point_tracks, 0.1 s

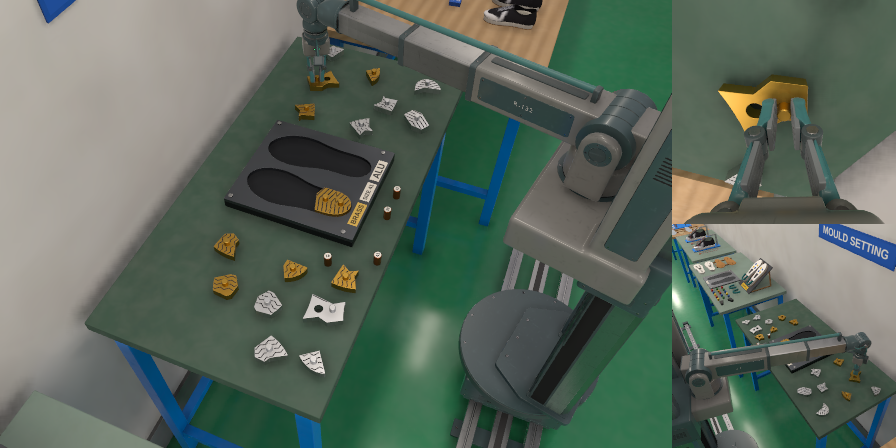R -55 -426 1752, 0 61 79, -99 11 -8, 13. Base. Camera 2009, -1 -61 -79
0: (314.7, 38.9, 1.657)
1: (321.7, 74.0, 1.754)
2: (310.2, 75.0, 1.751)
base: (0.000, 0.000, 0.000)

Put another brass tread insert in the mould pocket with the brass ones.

0: (314.6, 34.5, 1.646)
1: (319.3, 70.2, 1.742)
2: (312.3, 70.8, 1.740)
